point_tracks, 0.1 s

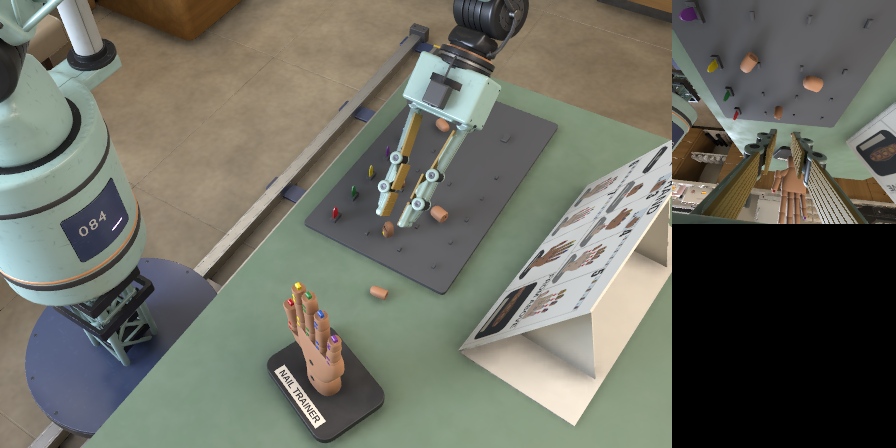R 102 -27 1148, -40 90 20, 79 44 -42, 30. Base. Camera 968, -5 -63 -78
0: (429.1, 138.4, 1.124)
1: (385.3, 200.0, 1.159)
2: (410.6, 213.3, 1.138)
base: (0.000, 0.000, 0.000)

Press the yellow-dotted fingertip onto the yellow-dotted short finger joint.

0: (414.6, 136.4, 1.109)
1: (380.6, 203.3, 1.151)
2: (407.9, 213.5, 1.131)
